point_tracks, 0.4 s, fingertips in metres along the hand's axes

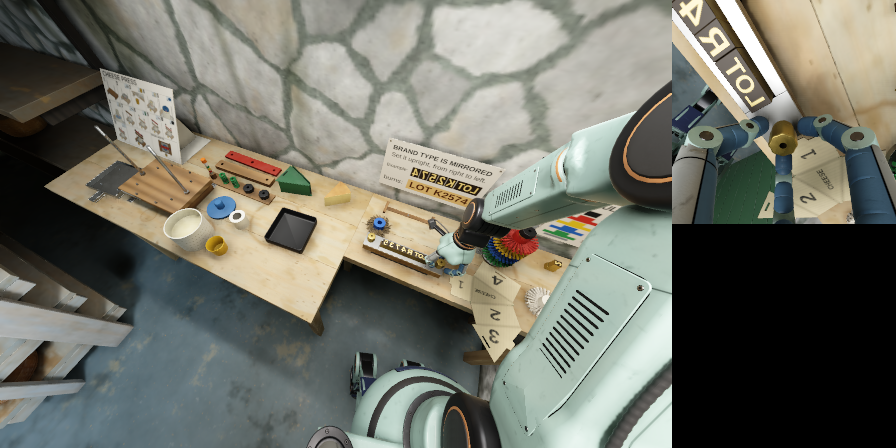R 322 122 689, 0 54 84, 100 -8 5, 33, tips 0 -25 147, 21 12 146, -22 12 147. Base. Camera 717, 0 -54 -84
0: (457.8, 244.9, 0.588)
1: (431.4, 263.4, 0.687)
2: (448.3, 261.9, 0.690)
3 thumb: (0.000, -0.025, 0.147)
4 index: (0.021, 0.012, 0.146)
5 middle: (-0.022, 0.012, 0.147)
base: (0.000, 0.000, 0.000)

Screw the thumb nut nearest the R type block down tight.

0: (458.0, 244.7, 0.588)
1: (437.6, 269.8, 0.676)
2: (442.1, 255.7, 0.701)
4 index: (0.021, 0.011, 0.146)
5 middle: (-0.021, 0.012, 0.146)
